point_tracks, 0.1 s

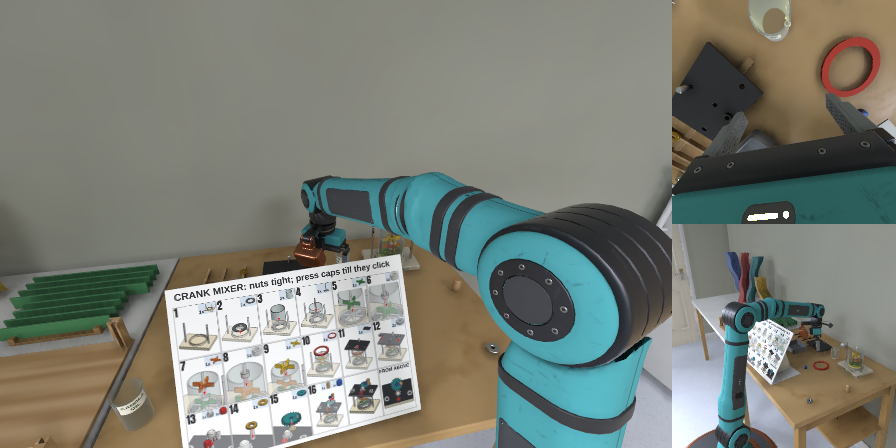R -30 118 863, 3 85 52, 92 18 -34, 110. Base. Camera 1393, -1 -88 -47
0: (322.3, 228.9, 0.800)
1: (304.2, 259.3, 0.885)
2: (345.7, 269.7, 0.840)
base: (0.000, 0.000, 0.000)

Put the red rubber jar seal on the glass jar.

0: (349.4, 236.7, 0.798)
1: (328.6, 267.2, 0.881)
2: (371.1, 278.7, 0.832)
